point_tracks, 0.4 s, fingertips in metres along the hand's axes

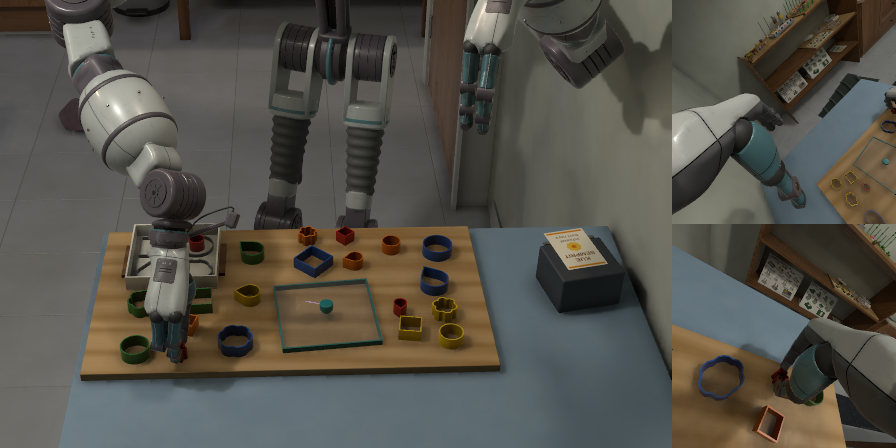R -265 201 1866, 0 81 58, -16 58 -80, 10, tips 21 36 153, 23 78 156, 9 54 93. L 212 -187 1636, -1 81 58, 27 -56 79, 119, tips 21 13 152, 30 -130 154, 6 -130 154. Base. Camera 2077, 1 -81 -58
0: (170.3, 287.6, 1.796)
1: (178.6, 337.7, 1.878)
2: (173.6, 349.7, 1.854)
3 thumb: (0.021, 0.036, 0.153)
4 index: (0.023, 0.078, 0.156)
5 middle: (0.009, 0.054, 0.093)
10: (487.2, 19.3, 1.567)
11: (487.5, 73.3, 1.691)
12: (471.9, 117.9, 1.582)
13 thumb: (0.021, 0.013, 0.152)
14 index: (0.030, -0.130, 0.154)
15 middle: (0.006, -0.130, 0.154)
base: (0.000, 0.000, 0.000)

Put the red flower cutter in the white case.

0: (170.3, 287.7, 1.796)
1: (177.7, 339.8, 1.874)
2: (174.5, 347.7, 1.858)
3 thumb: (0.022, 0.043, 0.152)
4 index: (0.024, 0.070, 0.153)
5 middle: (0.009, 0.054, 0.087)
10: (487.3, 19.4, 1.567)
11: (487.5, 73.3, 1.691)
12: (471.9, 117.9, 1.582)
